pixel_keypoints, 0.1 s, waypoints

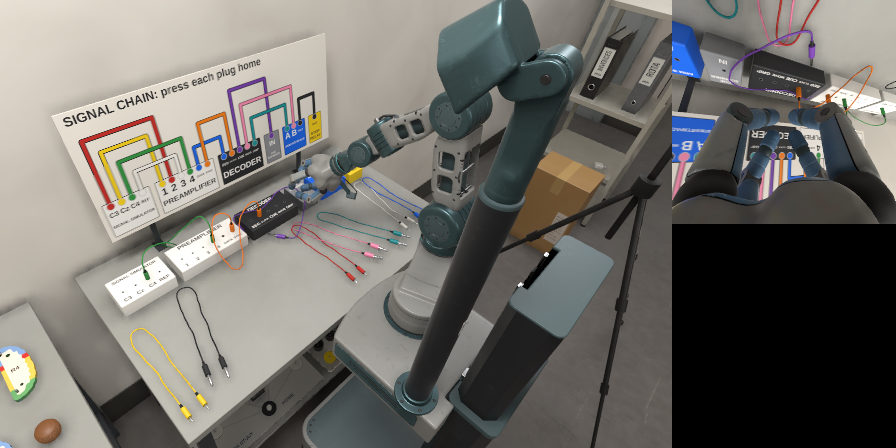R -108 -110 1232, -70 28 66, -70 -6 -71, 24, tips 0 -21 158, 21 0 158, 0 22 157, -21 0 158. Base. Camera 965, 6 -72 -70

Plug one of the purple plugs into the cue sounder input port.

R484432495461463484452451497t500500501i500500500m500500500r500500500
